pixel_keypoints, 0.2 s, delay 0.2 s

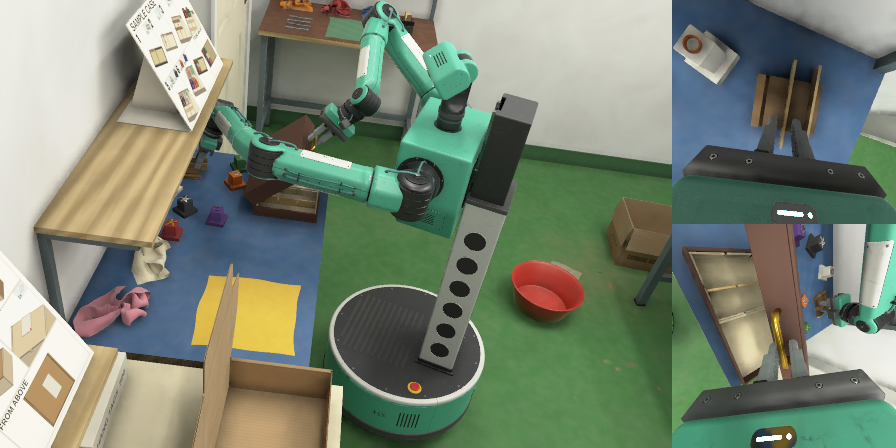R -67 -262 2021, -75 50 43, -66 -62 -43, 16. L -455 -201 2133, -45 73 51, -14 -62 77, 21. Base. Camera 2007, 13 -78 -61

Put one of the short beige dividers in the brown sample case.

R506341500480378499475370501 L375364500362406496361410504 B500500500
